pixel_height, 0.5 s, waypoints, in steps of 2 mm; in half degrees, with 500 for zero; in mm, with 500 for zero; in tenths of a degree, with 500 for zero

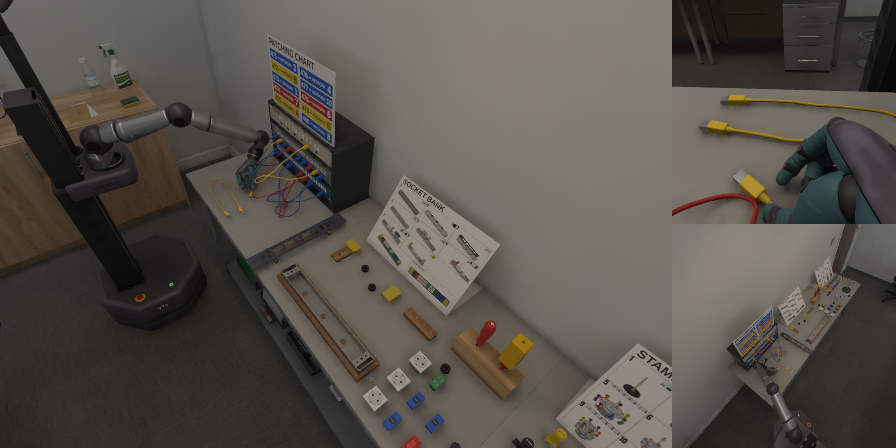R -370 1042 1274, 25 79 -56, -91 0 -41, 9, tips 15 30 124, 15 64 125, 6 44 74, -10 40 66, -22 39 59. Base. Camera 1842, 2 70 71, 100 -2 0

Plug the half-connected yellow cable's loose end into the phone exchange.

R250191396500500500502t500499500i500501500m500500500r500500500l500500500
